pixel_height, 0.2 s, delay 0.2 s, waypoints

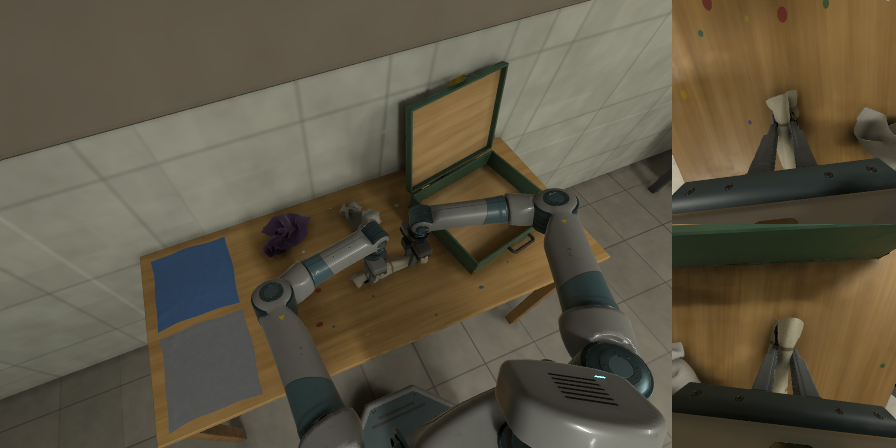R 218 1140 575, 0 100 0, 36 0 -93, 22. L 74 1139 518, 0 100 -1, -36 1 93, 23. Base. Camera 1168, -3 84 54, 100 4 0

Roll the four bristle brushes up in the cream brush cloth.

R406254024501500500498 L367270024500498500498 B500500500
